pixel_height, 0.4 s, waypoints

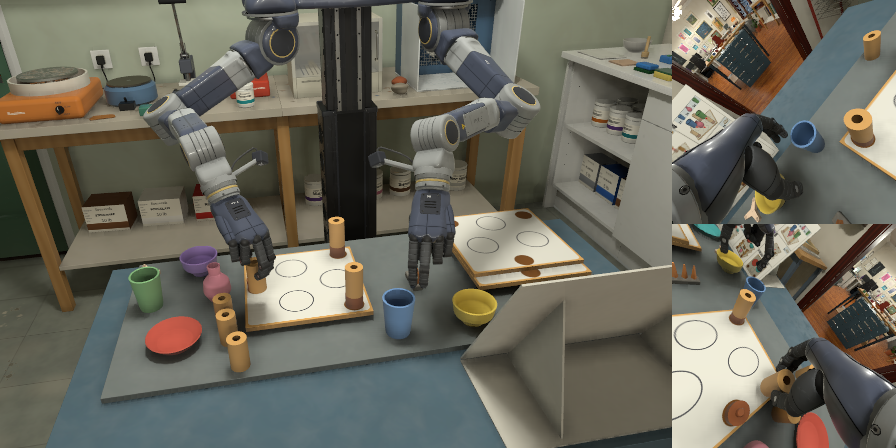R -167 531 808, 0 100 -1, 64 -1 -77, 26, tips 15 25 124, 24 66 125, 6 67 125, -10 41 57, -21 41 52. L 131 521 778, 0 100 0, 18 0 98, 70, tips 15 -4 124, 24 -89 126, 6 -89 125, -10 -41 65, -22 -39 59. Base. Camera 649, -2 48 88, 100 3 0

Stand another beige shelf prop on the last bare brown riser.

R251249124501500500485t501512497i499494498m500493498r499502499l500500500 L418266128500500500500t500500500i500500500m500500500r500501501l500500500 B500500500
